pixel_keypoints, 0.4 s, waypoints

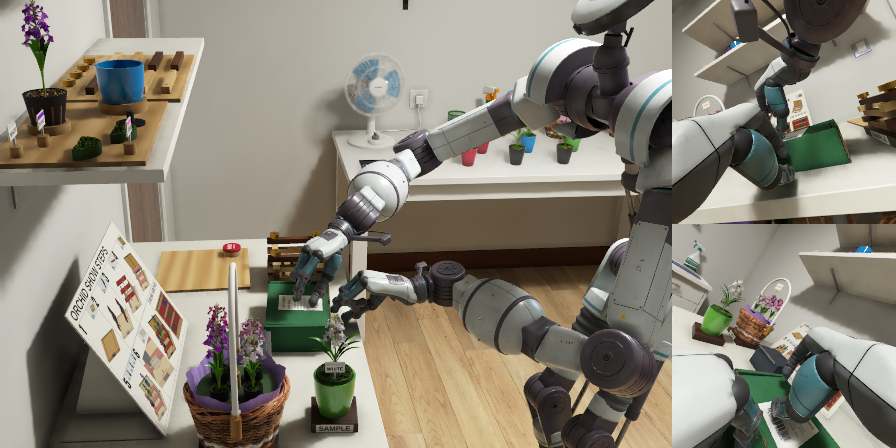R -66 161 1774, -35 94 -7, -50 -25 -83, 27, tips 21 26 153, 22 91 155, 9 55 93. L 16 202 1838, -75 62 24, 62 53 58, 6, tips 22 -39 154, 24 -76 155, 9 -54 93. Base. Camera 936, 1 -92 -39

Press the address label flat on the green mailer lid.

R465515515454592516441586514t500499500i499500500m500499500 L546582500510633501501623499t500500500i500500500m500500499 B500500500
